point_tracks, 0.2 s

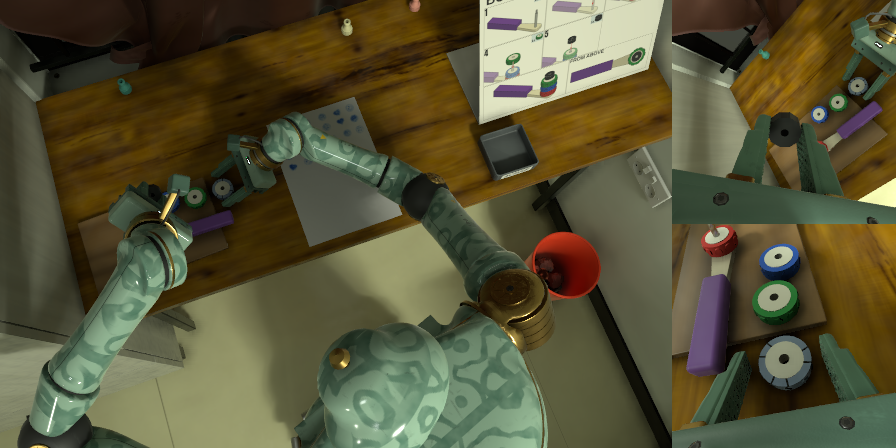R -241 -78 1276, -73 46 50, -37 -89 27, 62. L -288 -43 934, -27 -44 86, 67 55 49, 25. Base. Camera 1223, 0 -28 -96
0: (260.0, 157.4, 1.216)
1: (228.5, 203.2, 1.265)
2: (216.1, 169.8, 1.287)
10: (150.7, 230.3, 0.831)
11: (162.2, 203.5, 0.945)
12: (138.4, 187.1, 0.923)
base: (0.000, 0.000, 0.000)

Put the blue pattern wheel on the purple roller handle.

0: (258.0, 155.1, 1.201)
1: (226.0, 201.3, 1.250)
2: (213.8, 167.4, 1.272)
10: (150.6, 230.3, 0.831)
11: (159.3, 201.6, 0.942)
12: (141.3, 189.2, 0.925)
